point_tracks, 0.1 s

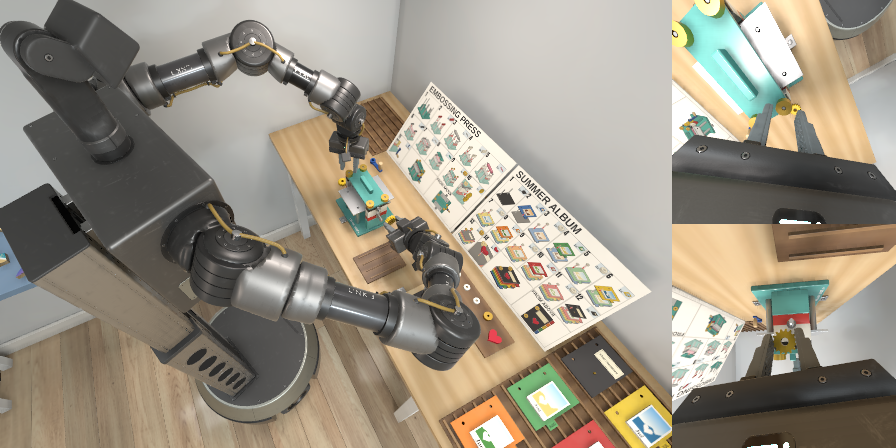R 173 -2 1082, -32 -34 88, -86 50 -12, 30. L 42 -182 1135, 4 54 84, -94 -26 21, 32. Base. Camera 1027, -4 -54 -84
0: (411.9, 237.1, 0.976)
1: (398.5, 218.1, 1.085)
2: (384.8, 226.3, 1.079)
10: (347.9, 138.2, 1.034)
11: (340.5, 164.2, 1.140)
12: (355.8, 167.9, 1.129)
base: (0.000, 0.000, 0.000)

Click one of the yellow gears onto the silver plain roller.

0: (409.4, 239.5, 0.983)
1: (391.1, 222.0, 1.088)
2: (385.5, 224.7, 1.084)
10: (347.8, 138.0, 1.034)
11: (340.4, 164.1, 1.140)
12: (355.8, 167.8, 1.129)
